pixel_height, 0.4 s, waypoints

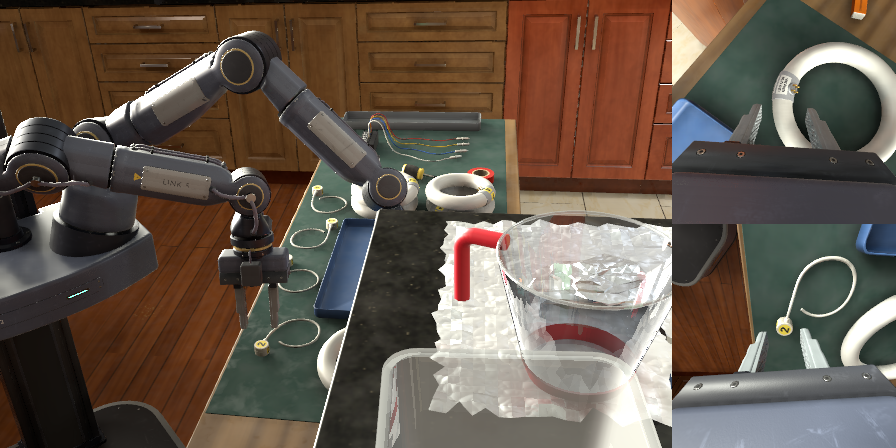R -175 767 1053, -1 98 -22, 100 0 -3, 40. L 93 771 1038, 21 82 -53, -94 1 -35, 56. Camera 824, -3 49 87, 100 6 0

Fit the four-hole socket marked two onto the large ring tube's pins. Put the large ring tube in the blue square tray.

R260334031500507500497 L424335030500499500494
